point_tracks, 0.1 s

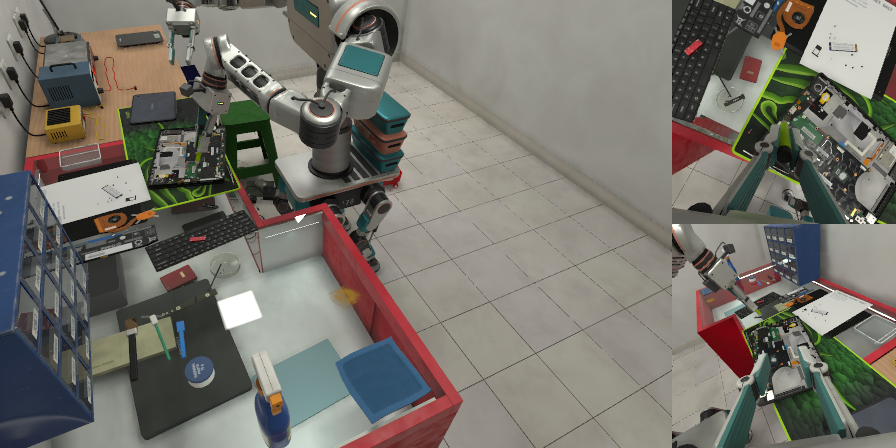R -515 -547 1373, 4 96 -29, -100 2 -6, 42. L -387 -228 1195, -35 79 50, -64 -59 49, 13. Camera 1595, 3 -73 -68
0: (181.7, 27.6, 1.408)
1: (188.7, 57.4, 1.375)
2: (169.6, 57.3, 1.372)
10: (208.4, 104.5, 1.135)
11: (197.4, 140.7, 1.203)
12: (203.1, 146.4, 1.187)

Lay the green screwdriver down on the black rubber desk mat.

0: (181.7, 27.5, 1.408)
1: (188.7, 57.3, 1.375)
2: (169.6, 57.2, 1.371)
10: (211.2, 112.1, 1.143)
11: (193.8, 146.9, 1.195)
12: (196.5, 150.8, 1.185)
